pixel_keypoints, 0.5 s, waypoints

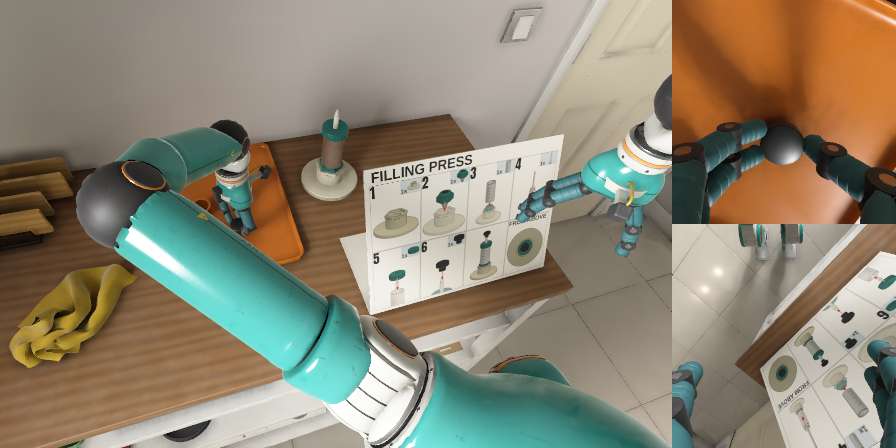R 357 6 627, -10 59 80, -90 -39 18, 126, tips 0 -75 146, 12 74 147, -12 74 147. L -208 -3 899, -10 59 80, 60 68 -42, 28, tips 0 23 146, 12 -22 147, -12 -23 147. Base. Camera 772, 9 -59 -80

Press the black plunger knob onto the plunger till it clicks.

R787423500 L401424478410489484403475476t500479492i500515494m500519494
